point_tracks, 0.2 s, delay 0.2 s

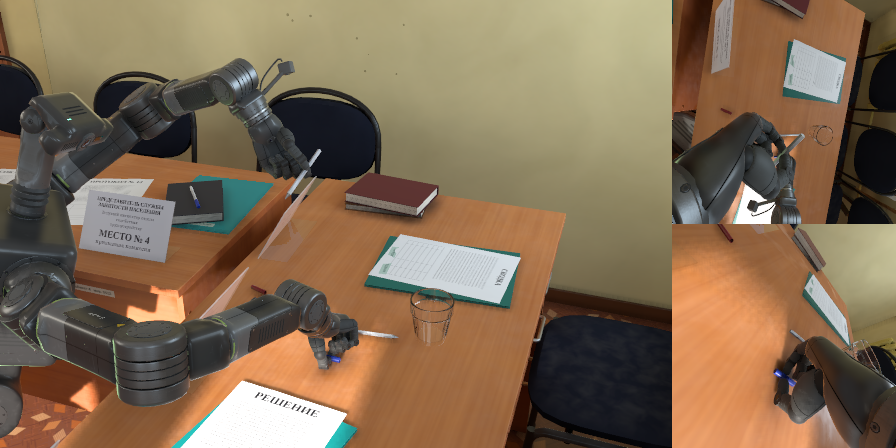R -8 262 1393, 15 90 41, 37 -44 82, 0, tips 17 36 106, 19 57 106, 7 44 73, -10 40 64, -21 39 58. L -51 -95 1400, 62 69 -38, -7 -44 -90, 0, tips 18 -36 106, 19 -53 108, 7 -45 63, -10 -43 56, -22 -42 51. Camera 865, -1 -89 -46
0: (321.2, 307.6, 1.343)
1: (329.0, 364.8, 1.385)
2: (333.0, 358.5, 1.401)
3: (0.017, 0.036, 0.106)
4: (0.019, 0.057, 0.106)
5: (0.007, 0.044, 0.073)
6: (-0.010, 0.040, 0.064)
7: (-0.021, 0.039, 0.058)
10: (271.2, 132.5, 1.446)
11: (307.4, 170.4, 1.391)
12: (308.5, 175.6, 1.409)
13: (0.018, -0.036, 0.106)
14: (0.019, -0.053, 0.108)
15: (0.007, -0.045, 0.063)
16: (-0.010, -0.043, 0.056)
17: (-0.022, -0.042, 0.051)

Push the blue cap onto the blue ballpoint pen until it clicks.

0: (321.1, 304.2, 1.338)
1: (328.7, 362.0, 1.379)
2: (332.6, 355.8, 1.395)
3: (0.018, 0.038, 0.105)
4: (0.019, 0.054, 0.106)
5: (0.007, 0.044, 0.069)
6: (-0.010, 0.040, 0.060)
7: (-0.021, 0.039, 0.055)
10: (271.2, 132.5, 1.446)
11: (307.5, 170.4, 1.390)
12: (308.6, 175.7, 1.409)
13: (0.020, -0.044, 0.102)
14: (0.021, -0.045, 0.103)
16: (-0.010, -0.043, 0.055)
17: (-0.021, -0.041, 0.052)
